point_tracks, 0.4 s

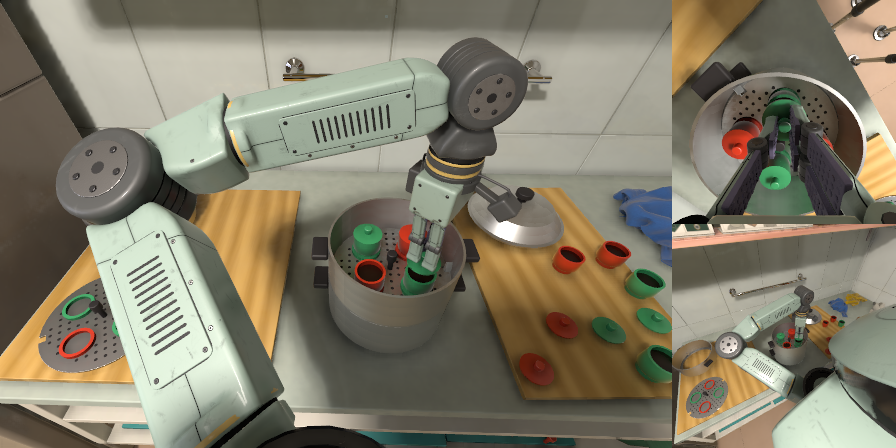R 137 41 482, 0 73 69, -64 53 -56, 12. Base. Camera 560, 0 -72 -69
0: (444.9, 185.9, 0.399)
1: (430.9, 243.9, 0.491)
2: (420.7, 256.3, 0.473)
base: (0.000, 0.000, 0.000)

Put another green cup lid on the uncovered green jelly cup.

0: (443.4, 194.3, 0.409)
1: (429.2, 250.6, 0.499)
2: (420.5, 261.1, 0.484)
